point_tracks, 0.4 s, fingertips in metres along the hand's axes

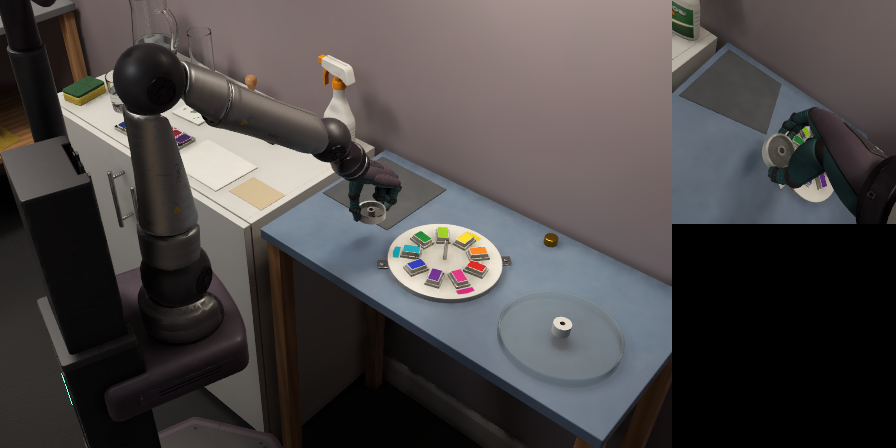R 69 -31 1511, 0 78 62, 80 -37 47, 51, tips 14 12 124, 24 78 125, 6 79 125, -10 42 56, -22 42 51. Base. Camera 1006, 0 -78 -62
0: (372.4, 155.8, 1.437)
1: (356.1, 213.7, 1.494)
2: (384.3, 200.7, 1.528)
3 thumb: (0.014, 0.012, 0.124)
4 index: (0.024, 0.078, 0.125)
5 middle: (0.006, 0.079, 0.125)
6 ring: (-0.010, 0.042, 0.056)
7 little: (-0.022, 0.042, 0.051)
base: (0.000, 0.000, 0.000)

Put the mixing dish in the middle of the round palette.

0: (429.2, 168.8, 1.401)
1: (413.7, 226.2, 1.463)
2: (435.6, 215.1, 1.489)
3 thumb: (0.015, 0.030, 0.122)
4 index: (0.023, 0.070, 0.124)
5 middle: (0.006, 0.070, 0.123)
6 ring: (-0.010, 0.043, 0.056)
